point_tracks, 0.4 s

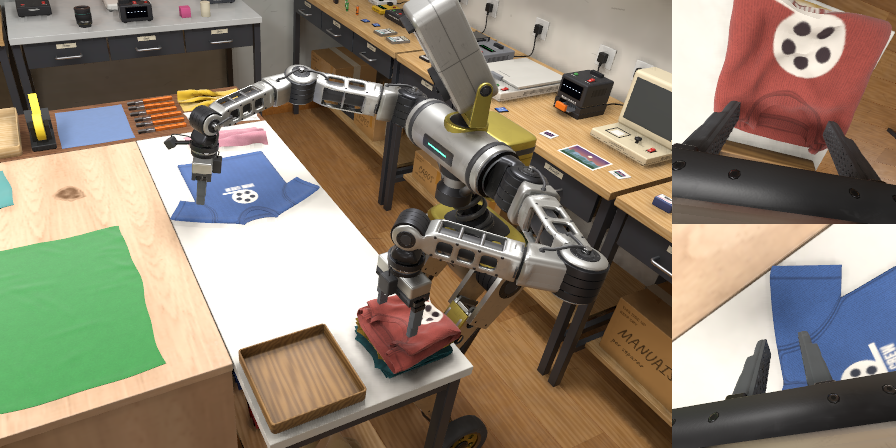R -347 -73 1496, -17 83 52, -12 -54 83, 32. L 122 179 1158, -6 81 58, 50 53 -68, 92. Base. Camera 1767, 5 -81 -58
0: (202.9, 153.0, 1.434)
1: (199.5, 200.0, 1.475)
2: (201.1, 189.8, 1.518)
10: (403.6, 266.7, 1.088)
11: (412.7, 331.3, 1.119)
12: (380.4, 295.5, 1.196)
base: (0.000, 0.000, 0.000)

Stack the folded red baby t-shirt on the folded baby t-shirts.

0: (202.9, 153.1, 1.434)
1: (199.5, 200.0, 1.475)
2: (201.0, 189.8, 1.518)
10: (401.4, 275.9, 1.103)
11: (410.4, 339.4, 1.134)
12: (378.6, 303.6, 1.211)
